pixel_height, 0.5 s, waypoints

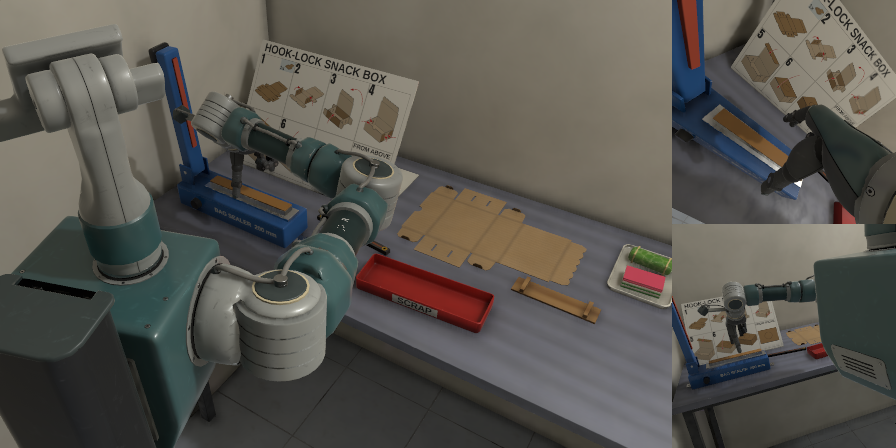R -182 743 1081, 0 100 -1, 47 1 89, 96, tips 16 -12 123, 23 105 125, 6 106 126, -10 40 66, -21 39 60. Camera 860, -1 63 78, 100 1 0

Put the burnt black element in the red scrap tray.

R278183109500501501471t499520501i500482500m500482499r500500500l500500500
